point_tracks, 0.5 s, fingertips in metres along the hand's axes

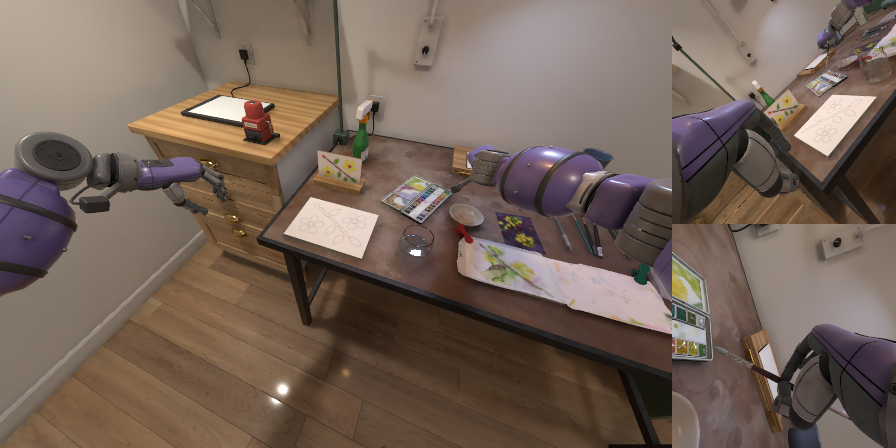R 447 -151 704, 62 32 72, -5 -90 44, 0, tips 18 37 106, 19 54 108, 6 45 63, -10 43 56. L -272 -47 504, 20 52 83, -69 68 -26, 32, tips 15 -23 124, 21 -70 126, 4 -70 125, -13 -71 122. Base. Camera 522, 0 -69 -72
0: (474.1, 152.2, 0.618)
1: (482.6, 176.0, 0.700)
2: (480.5, 170.7, 0.709)
3 thumb: (0.018, 0.037, 0.106)
4 index: (0.019, 0.054, 0.108)
5 middle: (0.006, 0.045, 0.063)
6 ring: (-0.010, 0.043, 0.056)
10: (166.0, 160.5, 0.405)
11: (200.6, 209.4, 0.498)
12: (220.2, 193.8, 0.511)
13 thumb: (0.015, -0.023, 0.124)
14 index: (0.021, -0.070, 0.126)
15 middle: (0.004, -0.070, 0.125)
16 ring: (-0.013, -0.071, 0.122)
base: (0.000, 0.000, 0.000)

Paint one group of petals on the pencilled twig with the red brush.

0: (471.2, 160.6, 0.643)
1: (479.5, 182.4, 0.726)
2: (477.7, 177.1, 0.734)
3 thumb: (0.018, 0.048, 0.101)
4 index: (0.022, 0.041, 0.098)
10: (165.9, 160.6, 0.405)
11: (200.5, 209.4, 0.498)
12: (220.1, 193.9, 0.511)
13 thumb: (0.015, -0.024, 0.124)
